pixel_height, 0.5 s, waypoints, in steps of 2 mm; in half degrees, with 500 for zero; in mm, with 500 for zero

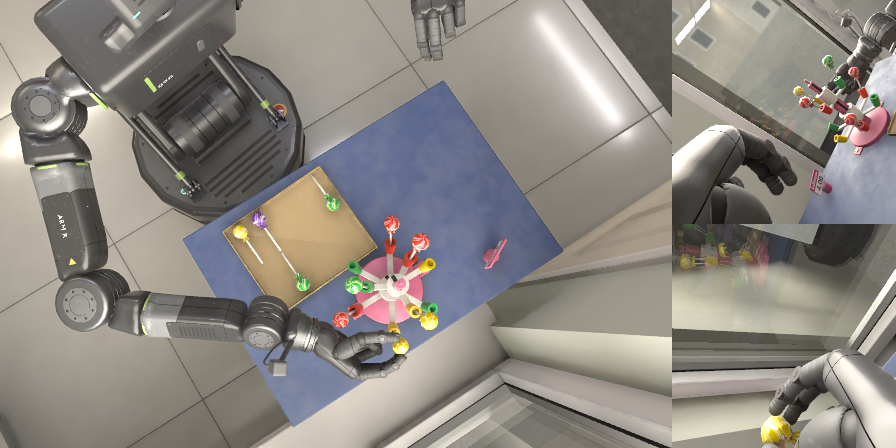R 91 972 -51, 95 -20 24, 31 56 -77, 23, tips 15 27 125, 24 65 125, 6 65 125, -10 43 56, -22 41 51. L 146 838 429, 25 87 -42, 8 41 91, 33, tips 15 -23 124, 24 -71 126, 6 -71 125, -10 -40 66, -21 -39 60. Camera 1899, -1 99 16, 100 1 0

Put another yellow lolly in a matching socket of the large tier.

R394347464500500500510t500495500i500506500m500505500r500497504l500499503 L432042530500500500501t500500500i500500500m500500500r500499499l500500500
